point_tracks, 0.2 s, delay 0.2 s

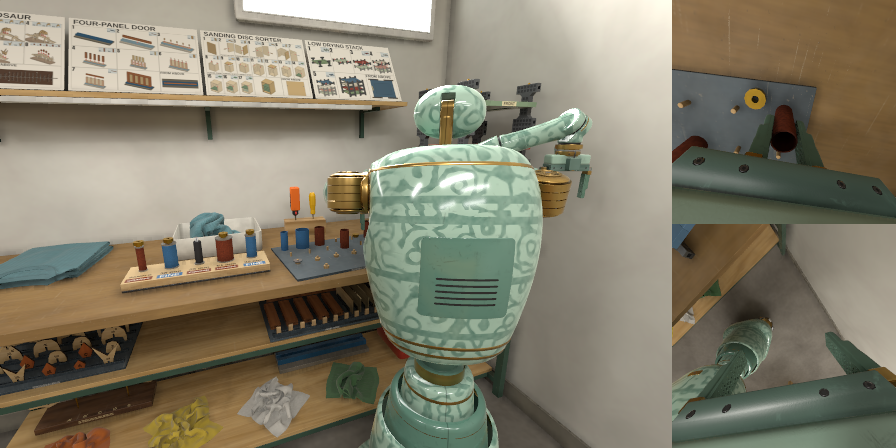R 706 -94 1017, 1 97 26, 100 1 -7, 110. L 138 12 1449, 2 97 25, 95 -10 31, 28. Base. Camera 445, -1 -97 -26
0: (566.4, 153.9, 0.986)
1: (538.1, 192.9, 1.021)
2: (581.5, 193.0, 1.012)
10: (366.0, 199.3, 1.418)
11: (370.7, 225.2, 1.456)
12: (360.8, 226.3, 1.441)
base: (0.000, 0.000, 0.000)

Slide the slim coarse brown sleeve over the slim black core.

0: (566.3, 153.9, 0.986)
1: (538.1, 192.9, 1.021)
2: (581.5, 193.0, 1.012)
10: (366.1, 189.0, 1.407)
11: (370.3, 215.4, 1.444)
12: (361.4, 216.3, 1.431)
